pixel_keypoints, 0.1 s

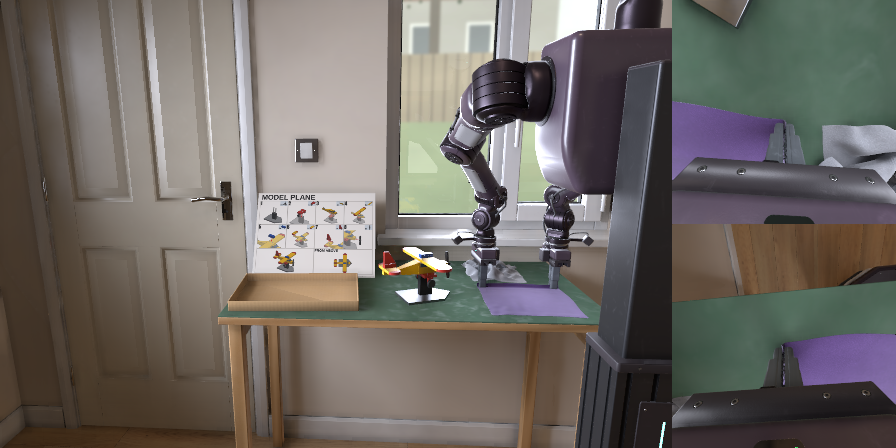R 674 188 1445, 1 98 21, -8 21 -97, 2. L 460 186 1465, 1 98 21, 3 -21 98, 2. Base. Camera 514, -1 -98 -21

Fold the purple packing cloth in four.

R719530495713583498717588492 L646528495643581498646586492 B500500500
